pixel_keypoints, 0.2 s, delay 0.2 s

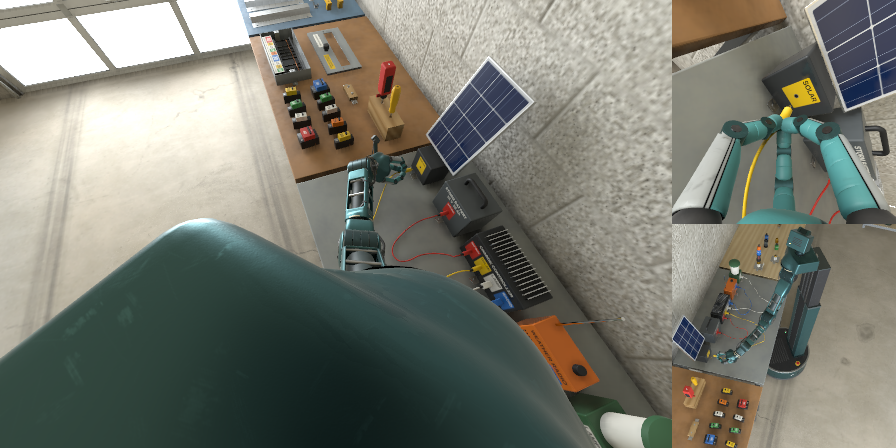R 232 -188 877, 84 -2 54, 48 49 -73, 0, tips 0 -10 152, 4 2 149, -8 5 152. Base. Head 41 64. Camera 769, 0 -43 -90

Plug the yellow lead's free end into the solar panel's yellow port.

R540414502564417502567420503t500504498i500500501m505497497 B500500500
